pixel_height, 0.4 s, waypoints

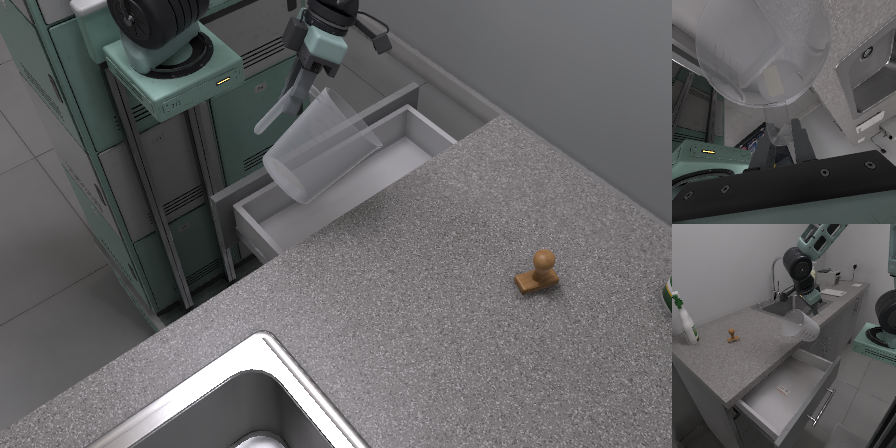R -72 663 762, -43 84 -32, 24 -23 -94, 22. Camera 873, -1 78 63, 100 1 0

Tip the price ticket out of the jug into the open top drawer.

R306091191498483534490
